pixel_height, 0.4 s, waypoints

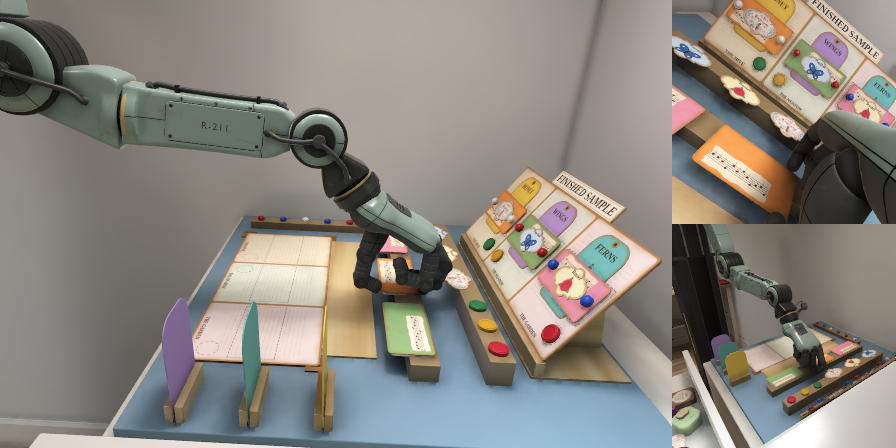R 108 339 586, 1 100 0, 100 -1 -3, 33, tips 21 20 133, 21 92 134, 8 52 89, -13 48 79. Camera 378, 1 37 93, 100 -4 0

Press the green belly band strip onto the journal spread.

R398292037500500500485t500504499i501496499m500500493r500500494
